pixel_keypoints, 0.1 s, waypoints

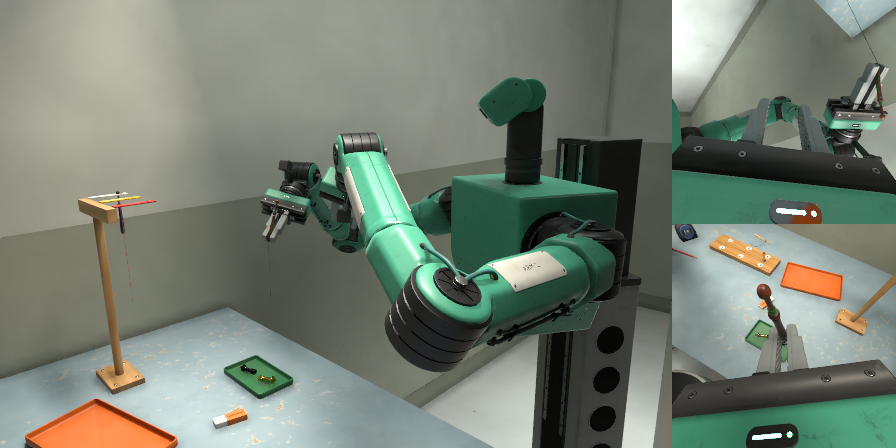R -151 27 1119, -31 72 -62, -95 -26 17, 8. L 19 -12 1021, -9 53 84, -92 -37 13, 35. Base. Camera 562, -3 -97 -22

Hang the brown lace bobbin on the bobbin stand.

R414453484390510493383508496 L515439501496483500520497500 B501501500
